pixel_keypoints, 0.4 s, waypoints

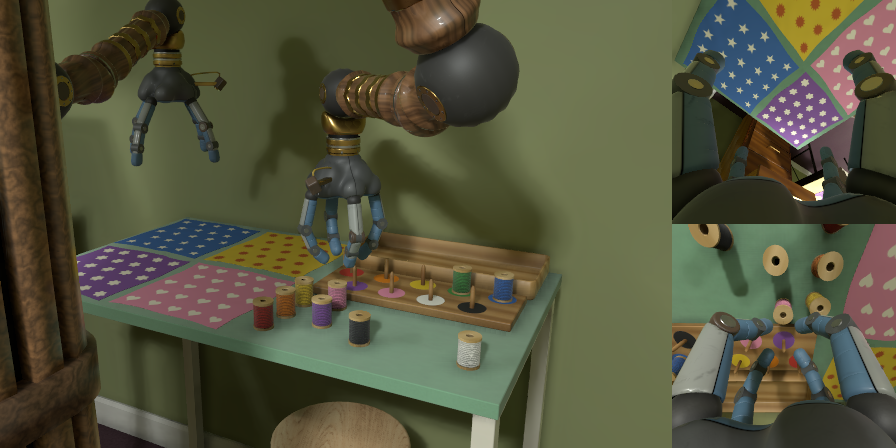R 12 50 1140, 0 96 27, -31 -26 92, 51, tips 0 -35 179, 35 0 179, 0 36 179, -36 0 179. L -356 -160 1379, -1 96 27, 89 12 -43, 195, tips 0 110 179, 110 0 179, 0 -110 179, -110 0 179. Base. Camera 1232, 0 -96 -27

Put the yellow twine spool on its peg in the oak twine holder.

R470461501476567501466549500t500501500i499500500m500500500r501500500 L334307500377396500301385500 B500500500
